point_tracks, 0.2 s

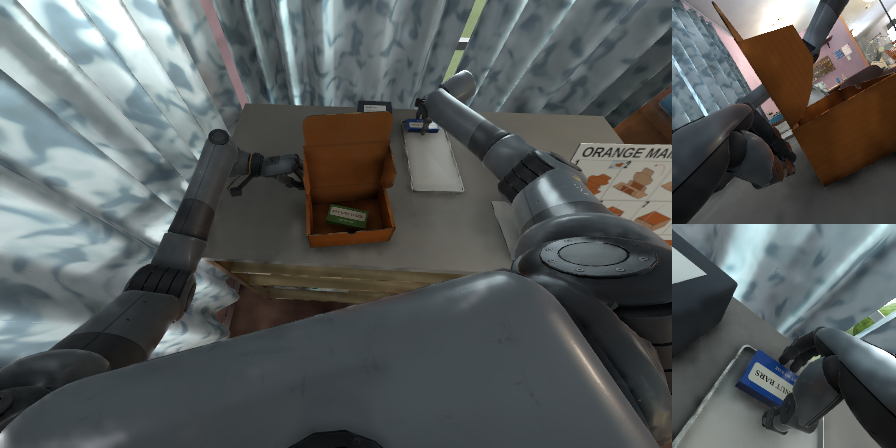R 314 -366 813, 2 43 90, 7 -90 43, 63, tips 16 9 124, 27 88 125, 6 89 125, -16 87 121. L -81 -111 653, 65 44 62, -76 39 52, 0, tips 16 -41 123, 24 -52 125, 6 -51 125, -13 -51 121. Base. Head -14 62. Camera 1354, 0 -47 -88
0: (434.3, 90.4, 0.705)
1: (422.6, 130.6, 0.795)
2: (420.5, 114.3, 0.831)
3: (0.016, 0.009, 0.124)
4: (0.027, 0.088, 0.125)
5: (0.006, 0.089, 0.125)
6: (-0.016, 0.087, 0.121)
10: (273.6, 159.6, 0.578)
11: (304.9, 186.7, 0.658)
12: (309.7, 183.4, 0.647)
13: (0.016, -0.041, 0.123)
14: (0.024, -0.052, 0.125)
15: (0.006, -0.051, 0.125)
16: (-0.013, -0.051, 0.121)
base: (0.000, 0.000, 0.000)
head: (-0.246, 1.081)

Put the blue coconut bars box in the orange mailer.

0: (434.6, 92.4, 0.700)
1: (422.9, 133.0, 0.790)
2: (420.6, 115.8, 0.827)
3: (0.016, 0.005, 0.124)
4: (0.027, 0.089, 0.125)
5: (0.006, 0.090, 0.125)
6: (-0.016, 0.089, 0.121)
13: (0.017, -0.043, 0.122)
14: (0.024, -0.050, 0.124)
15: (0.006, -0.050, 0.124)
16: (-0.013, -0.052, 0.121)
